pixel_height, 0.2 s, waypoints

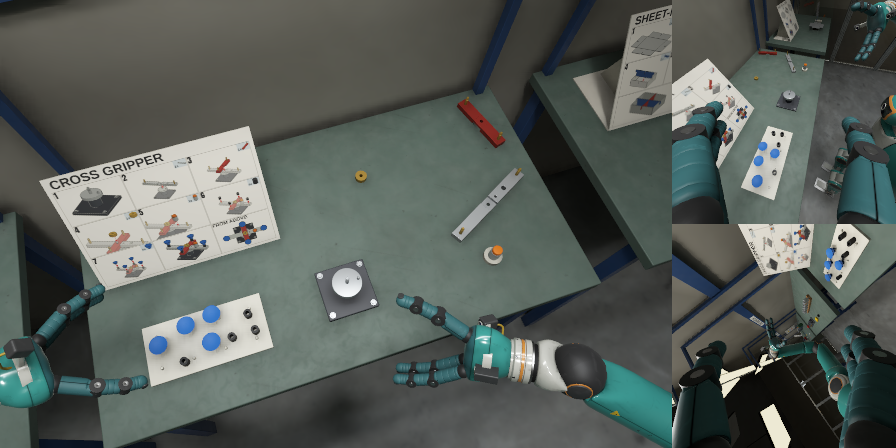R 109 735 145, -96 20 21, 5 83 -56, 126, tips 0 -75 146, 12 74 147, -12 74 147. L -310 706 141, 73 48 49, 55 2 -83, 126, tips 0 75 145, 12 -74 147, -12 -74 147. Base. Camera 1108, 1 91 41, 100 -1 0

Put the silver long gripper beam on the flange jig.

R413335315529497467500t500500500i500500500m500500500 L113337403500500500500
